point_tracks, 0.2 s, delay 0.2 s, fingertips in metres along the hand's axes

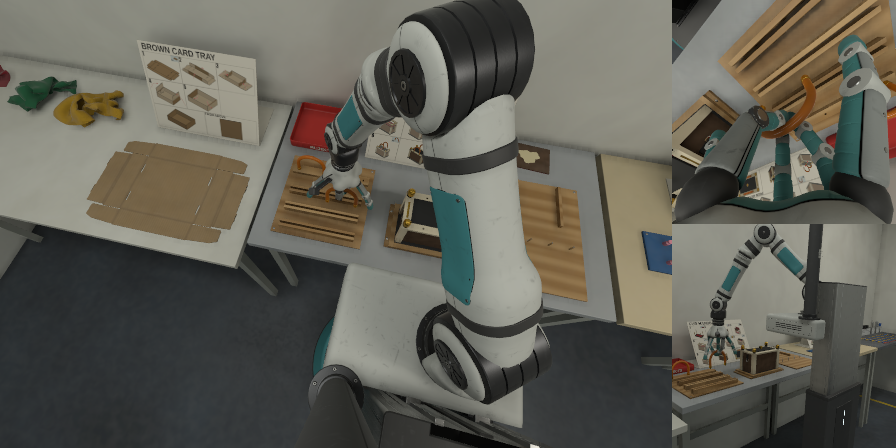R 17 -95 904, 0 39 92, 22 -90 38, 0, tips 0 -3 144, 90 -29 145, 6 4 146, -6 4 147, -89 -29 145. Base. Camera 937, 0 -39 -92
0: (341.8, 168.0, 0.793)
1: (340.1, 193.5, 0.900)
2: (341.5, 187.7, 0.908)
3 thumb: (0.000, -0.003, 0.144)
4 index: (0.090, -0.029, 0.145)
5 middle: (0.006, 0.004, 0.146)
6 ring: (-0.006, 0.004, 0.147)
7 little: (-0.089, -0.029, 0.145)
base: (0.000, 0.000, 0.000)

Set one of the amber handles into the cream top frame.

0: (372.6, 152.1, 0.719)
1: (366.3, 185.9, 0.821)
2: (369.3, 171.2, 0.839)
3 thumb: (0.000, 0.022, 0.122)
5 middle: (-0.012, -0.017, 0.124)
6 ring: (0.013, -0.018, 0.124)
